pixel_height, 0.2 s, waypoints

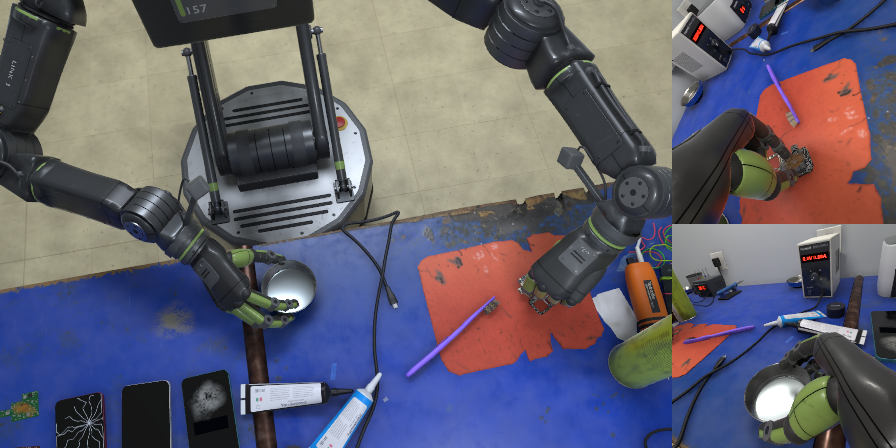R -125 906 293, 76 64 11, 25 -13 -96, 71, tips 15 5 125, 21 84 127, 4 98 125, -13 90 122, -27 89 109. L 266 905 287, 2 100 0, 78 -2 63, 3, tips 15 -38 125, 16 -67 126, 6 -45 63, -10 -41 57, -22 -41 52. Camera 938, -4 92 40, 100 5 0

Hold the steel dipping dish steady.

R282283032500500500485t499511500i500501500m500490500r500498500l499502499 L535277060501490503497t502483494i502518495m500500500r499499499l500499499
